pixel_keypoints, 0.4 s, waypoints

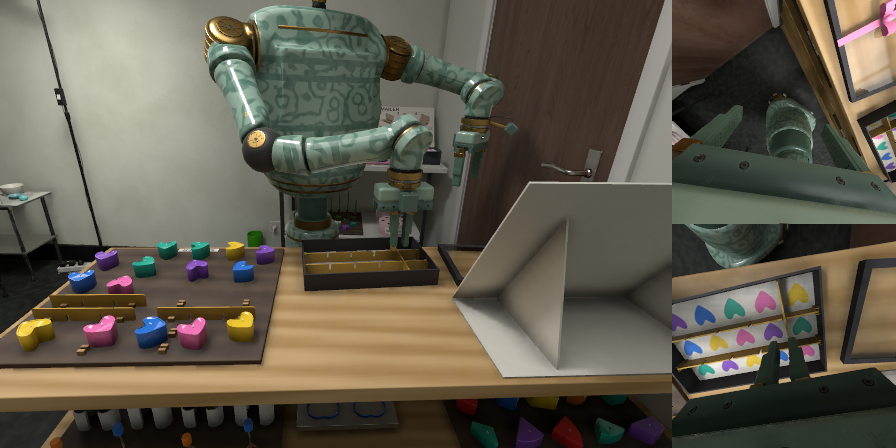R 134 34 737, -1 93 36, 99 -4 14, 13. L 346 -124 925, -3 93 37, -66 26 -71, 110. Base. Camera 366, 2 -93 -37

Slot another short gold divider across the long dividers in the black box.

R521440408510532403526525426 L636360500 B500500500
